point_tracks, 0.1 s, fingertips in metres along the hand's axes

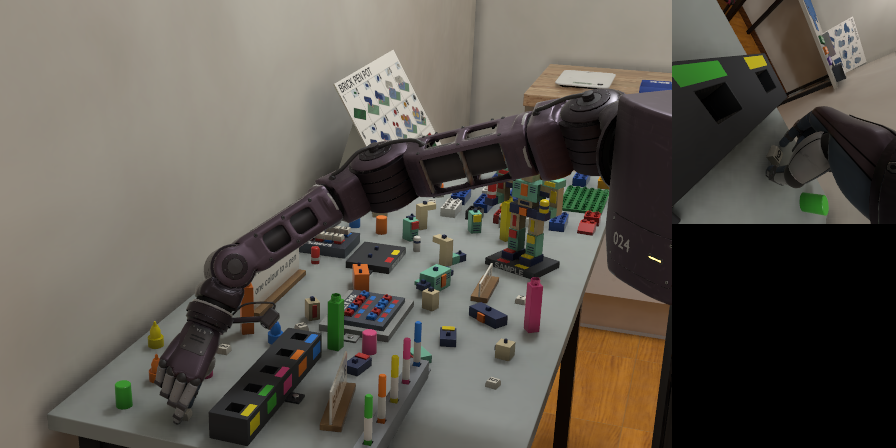R -209 253 1406, -30 87 39, -21 33 -92, 17, tips 13 19 104, 13 60 105, 6 37 62, -8 34 55, -18 33 50. Base. Camera 1519, 1 -94 -35
0: (204.2, 335.2, 1.360)
1: (187.2, 401.5, 1.423)
2: (177.8, 415.0, 1.389)
3 thumb: (0.013, 0.019, 0.104)
4 index: (0.013, 0.060, 0.105)
5 middle: (0.006, 0.037, 0.062)
6 ring: (-0.008, 0.034, 0.055)
7 little: (-0.018, 0.033, 0.050)
base: (0.000, 0.000, 0.000)

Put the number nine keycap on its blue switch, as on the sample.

0: (204.5, 335.8, 1.360)
1: (187.2, 402.3, 1.423)
2: (178.2, 415.3, 1.390)
3 thumb: (0.012, 0.021, 0.104)
4 index: (0.013, 0.058, 0.105)
5 middle: (0.005, 0.037, 0.062)
6 ring: (-0.008, 0.033, 0.056)
